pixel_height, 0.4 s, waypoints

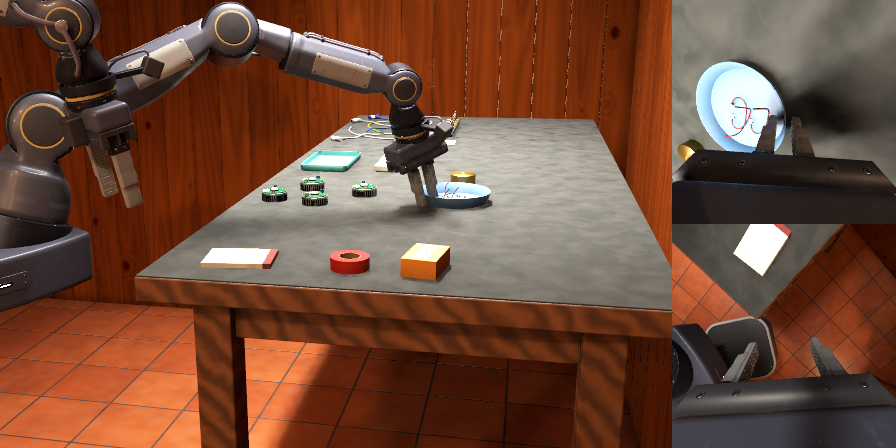R -286 243 1063, 17 98 12, 59 0 -81, 70. L 167 365 1527, 25 96 16, -80 29 -52, 18. Camera 384, 0 26 96, 100 1 0

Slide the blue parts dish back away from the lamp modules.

R119191141 L416165080
